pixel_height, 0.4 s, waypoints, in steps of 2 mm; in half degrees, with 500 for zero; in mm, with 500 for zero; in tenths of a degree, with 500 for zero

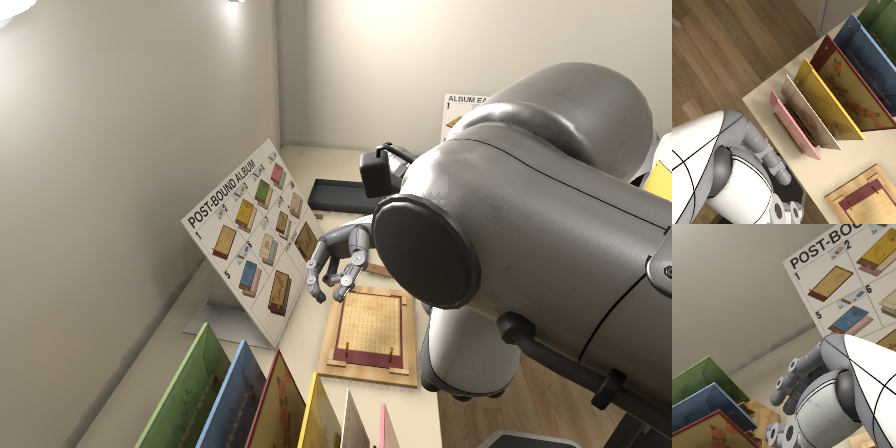R 5 398 465, -25 43 -86, -86 30 40, 17, tips 16 34 134, 26 67 135, 7 67 135, -11 44 72. L 104 287 284, 9 65 76, 7 -76 64, 10, tips 15 -31 134, 17 -69 135, 7 -47 80, -11 -43 71. Base. Camera 1411, 2 52 86, 100 -4 0

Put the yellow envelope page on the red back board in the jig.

R327314510501501500501t500500500i500500500m500500500r500500500 L431328562500500500501t500500500i500499500m500500500r500500500 B500500500
